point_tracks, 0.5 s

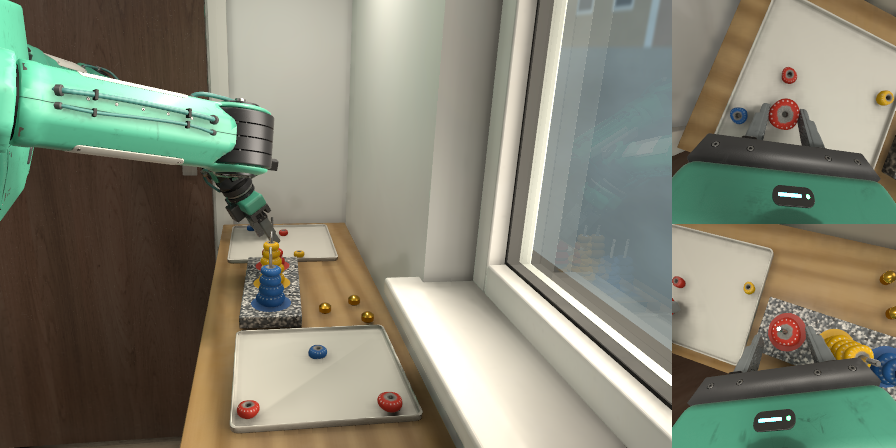R -159 25 1269, 38 75 53, 56 27 -78, 62. L -214 0 1551, 45 78 43, 35 28 -89, 42. Base. Camera 516, 2 -95 -30
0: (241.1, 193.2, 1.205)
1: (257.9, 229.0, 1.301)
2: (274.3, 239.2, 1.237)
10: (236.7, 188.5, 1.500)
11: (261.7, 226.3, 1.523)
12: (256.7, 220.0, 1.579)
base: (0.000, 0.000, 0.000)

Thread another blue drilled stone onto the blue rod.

0: (234.2, 160.1, 1.137)
1: (256.1, 201.8, 1.223)
2: (267.2, 209.0, 1.173)
10: (234.6, 177.9, 1.426)
11: (260.0, 217.7, 1.450)
12: (256.9, 212.3, 1.498)
